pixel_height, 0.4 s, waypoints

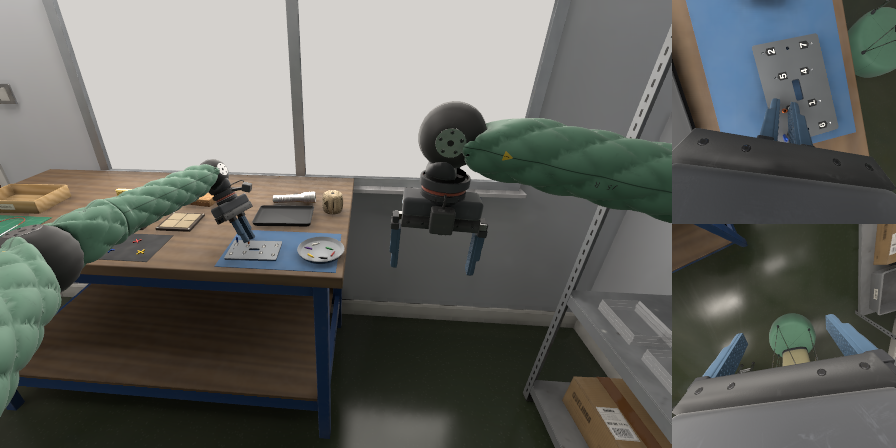R 157 322 462, 0 100 0, 98 0 -19, 110. L -266 521 884, 44 86 -25, -48 0 -87, 13. Camera 551, 0 47 88, 100 0 0

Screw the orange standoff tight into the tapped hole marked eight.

R431261230500500500500 L246236032500412501500
